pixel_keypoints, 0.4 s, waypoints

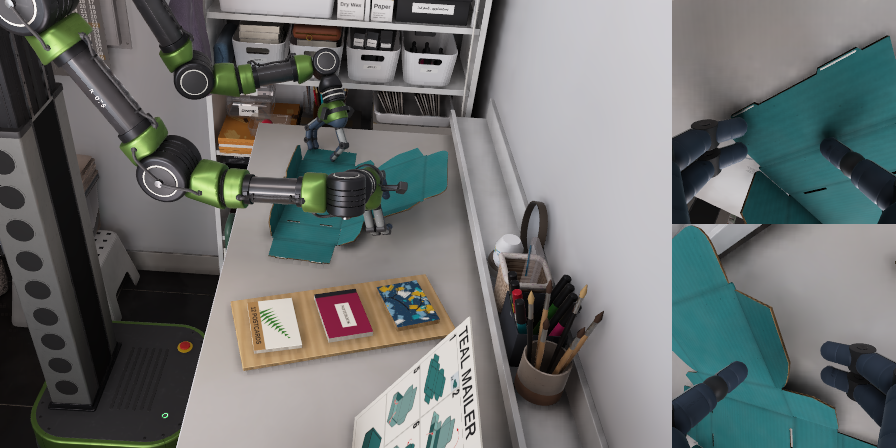R 108 -27 1441, 37 41 83, -10 91 -41, 60, tips 0 -39 137, 12 38 139, -12 38 139. L -36 -196 1801, -26 86 44, 70 48 -53, 60, tips 0 39 137, 12 -38 139, -12 -38 139. Base. Camera 923, 5 -80 -59

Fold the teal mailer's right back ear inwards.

R544462526563463523566509529t500500500i500500500m500500500 L496337504497408503475388505t500501501i500500500m500500500 B500500500
